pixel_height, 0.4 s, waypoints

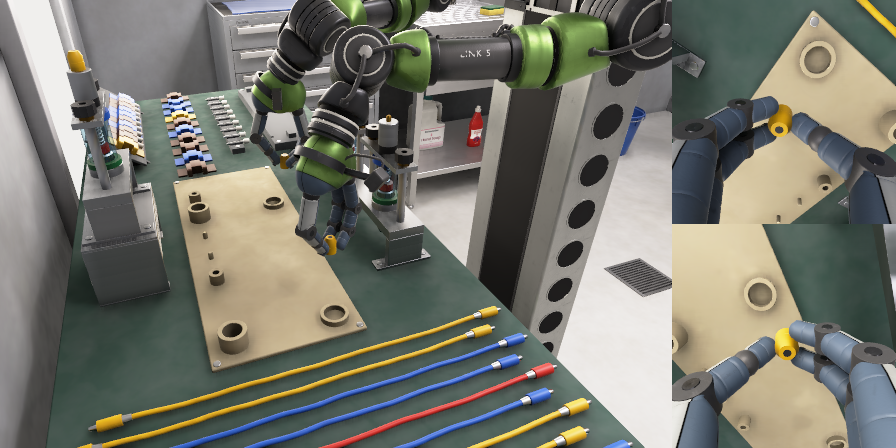R -100 369 819, 0 100 0, 100 0 3, 9, tips 0 -14 145, 12 12 147, -12 12 147. L -16 383 569, 0 100 0, -62 0 -78, 8, tips 0 13 145, 12 -13 147, -12 -12 147. Base. Camera 478, -1 53 85, 100 2 0

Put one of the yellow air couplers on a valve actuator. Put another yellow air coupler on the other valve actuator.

R309096210500495500491t500506498i500495498m500495498 L352167179500515500492t500494497i500505498m500505498 B500500500
